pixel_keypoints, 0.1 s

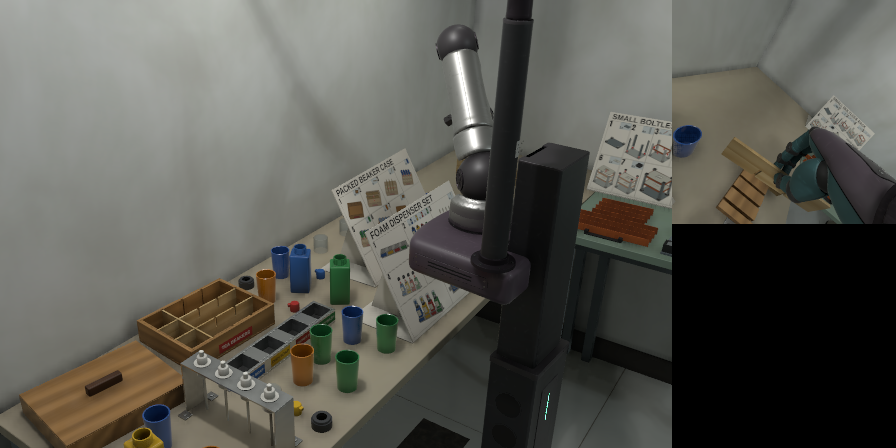R 460 -186 2194, 7 85 53, 49 -49 72, 0, tips 15 39 124, 24 53 125, 7 53 125, -10 42 56, -22 42 51. Base. Camera 1026, 0 -90 -43

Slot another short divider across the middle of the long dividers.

R636342478633399478634395479t501515494i498492497m499493497r500500500l501499501 B500500500
